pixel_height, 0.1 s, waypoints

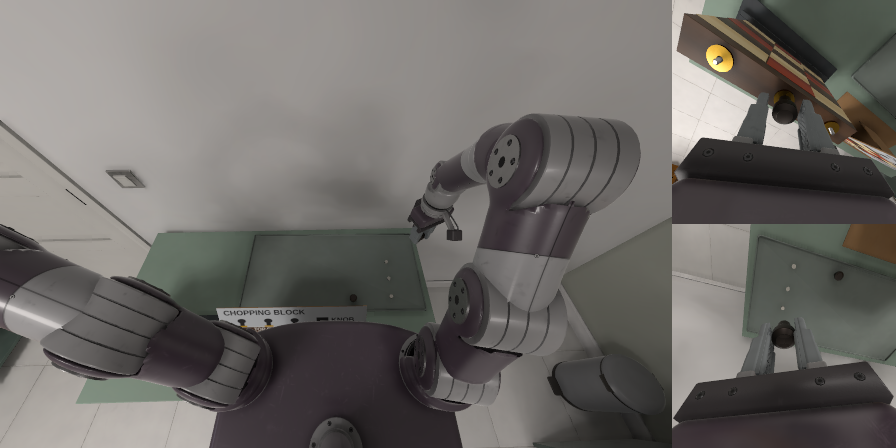R 238 576 373, 0 100 0, -90 0 -44, 28. L -585 645 177, 2 100 -2, 90 0 44, 38. Base. Head 0 54. Camera 947, 0 81 58, 100 0 0

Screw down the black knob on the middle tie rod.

R419235370499501500472 L109312301500536500462 B500499500 E505501
